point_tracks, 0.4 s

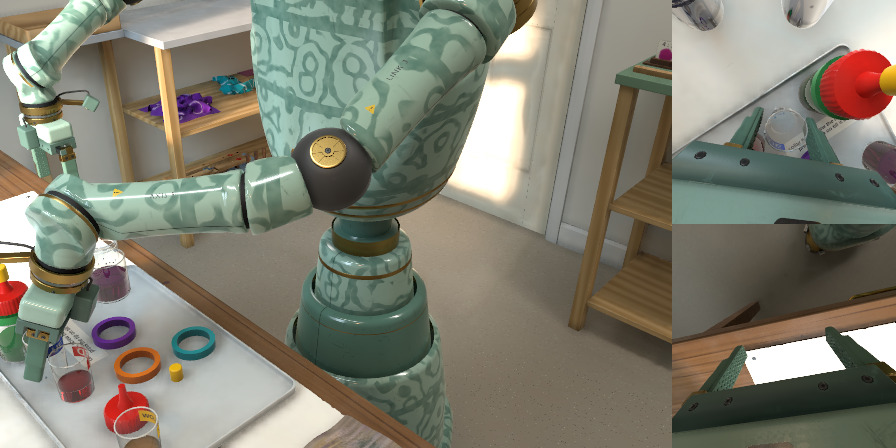R -513 -82 1235, 0 87 50, 72 34 -60, 110. L -363 160 832, -35 82 46, -1 -50 87, 57. Base. Camera 588, 0 -87 -50
0: (43.2, 117.4, 1.176)
1: (41.4, 168.4, 1.274)
2: (74.5, 189.8, 1.196)
10: (58.2, 276.8, 0.776)
11: (54.4, 332.1, 0.865)
12: (31.7, 373.1, 0.798)
base: (0.000, 0.000, 0.000)

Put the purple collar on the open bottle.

0: (43.3, 117.3, 1.176)
1: (41.4, 168.3, 1.274)
2: (74.6, 189.8, 1.196)
10: (59.2, 249.0, 0.758)
11: (55.2, 308.4, 0.847)
12: (32.0, 348.3, 0.780)
